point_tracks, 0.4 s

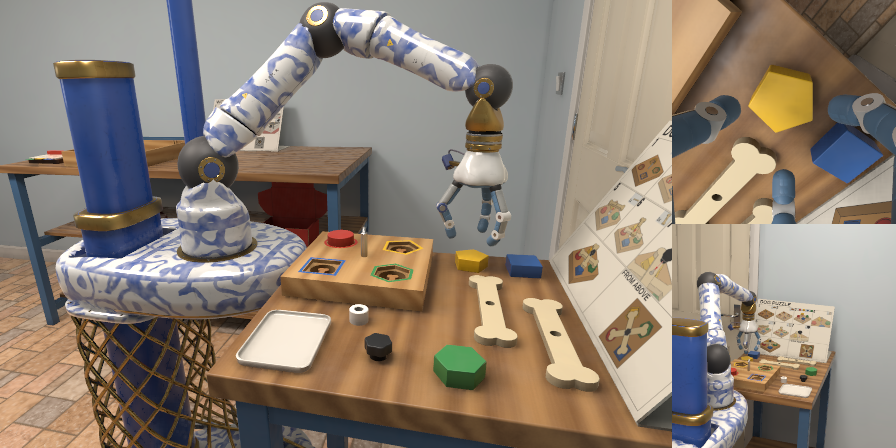R 255 13 791, 1 95 31, 100 2 -9, 67, tips 0 -41 147, 36 21 147, -36 21 146. Base. Camera 336, -2 -95 -31
0: (480.3, 165.4, 0.754)
1: (450.0, 229.9, 0.795)
2: (498.6, 230.8, 0.787)
3: (0.000, -0.041, 0.147)
4: (0.036, 0.021, 0.147)
5: (-0.036, 0.021, 0.146)
base: (0.000, 0.000, 0.000)

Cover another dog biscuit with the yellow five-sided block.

0: (479.5, 167.9, 0.756)
1: (449.8, 232.3, 0.797)
2: (498.7, 232.8, 0.789)
5: (-0.037, 0.021, 0.146)
